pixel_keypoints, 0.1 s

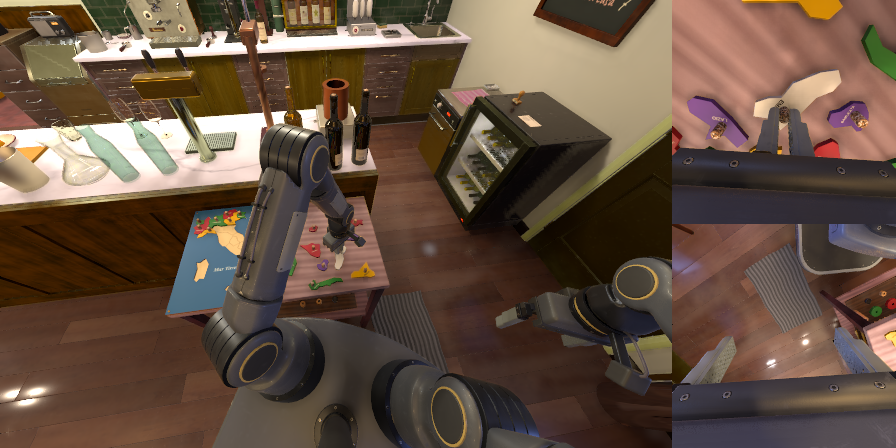R 391 209 439, 0 59 81, -96 -22 16, 110. L 10 95 843, 0 59 81, -72 56 -41, 10. Base. Camera 766, 0 -59 -81

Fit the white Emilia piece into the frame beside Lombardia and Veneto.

R753634500734673500661643500 L502507489500537493503531488 B500500500
